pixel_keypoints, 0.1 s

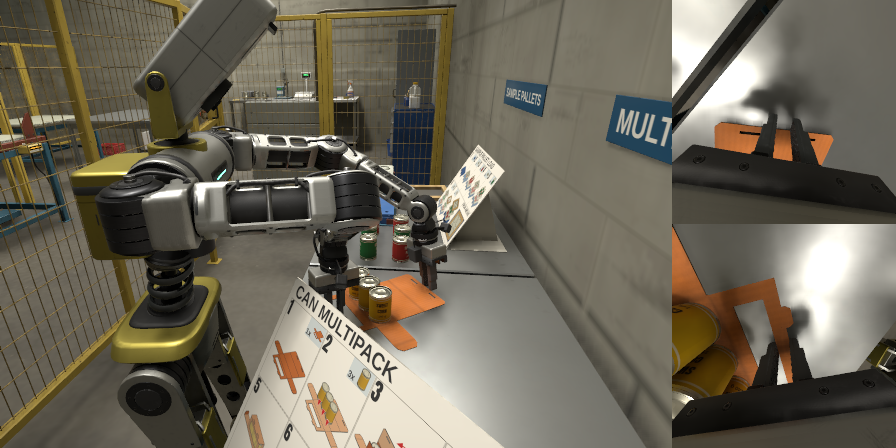R -3 213 950, 2 93 37, -91 17 -38, 17. L 250 159 1054, 15 95 29, 39 21 -90, 20. Base. Camera 563, -2 -93 -37

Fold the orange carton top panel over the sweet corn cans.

R497565501504628499493632502 L585521507594587501586582494 B500500500
